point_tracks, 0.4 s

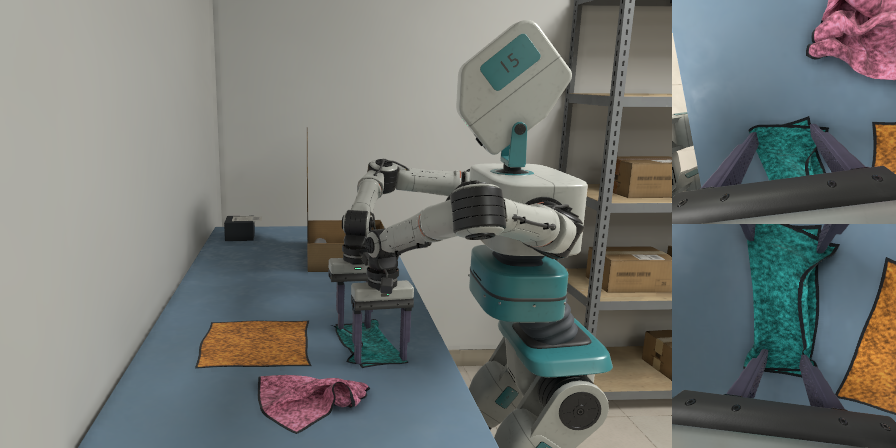R 46 249 1491, -2 97 23, -99 2 -17, 57. L 99 292 1319, -1 97 24, -99 3 -16, 92. Base. Camera 611, 0 -97 -24
0: (354.5, 276.7, 1.464)
1: (368.1, 321.4, 1.498)
2: (338.2, 322.8, 1.485)
10: (381.0, 303.6, 1.290)
11: (355.0, 356.0, 1.310)
12: (404.0, 352.5, 1.328)
base: (0.000, 0.000, 0.000)

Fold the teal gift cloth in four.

0: (352.9, 277.9, 1.464)
1: (366.6, 322.5, 1.498)
2: (336.6, 324.0, 1.486)
10: (379.2, 305.2, 1.290)
11: (352.9, 357.5, 1.309)
12: (402.0, 354.3, 1.327)
